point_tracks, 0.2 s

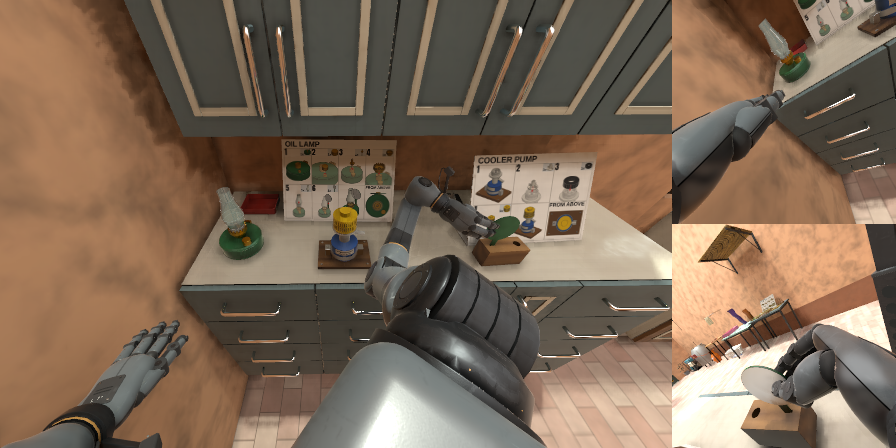R 446 3 666, 93 30 20, -2 60 -80, 6, tips 17 35 124, 24 57 125, 6 57 125, -13 40 67. L -307 289 410, -5 66 75, 30 72 -62, 29, tips 58 -103 74, 34 -145 95, 6 -153 102, -22 -144 97. Base. Head -52 41. Camera 591, 0 -75 -66
0: (455.3, 211.3, 0.641)
1: (487.3, 221.5, 0.676)
2: (492.0, 226.9, 0.655)
3: (0.017, 0.035, 0.124)
4: (0.024, 0.057, 0.125)
5: (0.006, 0.057, 0.125)
6: (-0.013, 0.040, 0.067)
10: (118.2, 373.9, 0.320)
11: (159.7, 402.4, 0.395)
12: (164.4, 370.2, 0.425)
13: (0.058, -0.103, 0.074)
14: (0.034, -0.145, 0.095)
15: (0.006, -0.153, 0.102)
16: (-0.022, -0.144, 0.097)
base: (0.000, 0.000, 0.000)
head: (-0.900, 0.722)

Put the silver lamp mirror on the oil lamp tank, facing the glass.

0: (455.2, 211.3, 0.641)
1: (487.8, 222.0, 0.674)
2: (491.4, 226.2, 0.658)
3: (0.017, 0.039, 0.124)
4: (0.023, 0.051, 0.125)
5: (0.006, 0.052, 0.125)
10: (118.2, 373.9, 0.320)
11: (159.7, 402.3, 0.395)
12: (164.4, 370.2, 0.425)
13: (0.058, -0.104, 0.074)
14: (0.033, -0.144, 0.095)
15: (0.006, -0.152, 0.102)
16: (-0.022, -0.144, 0.096)
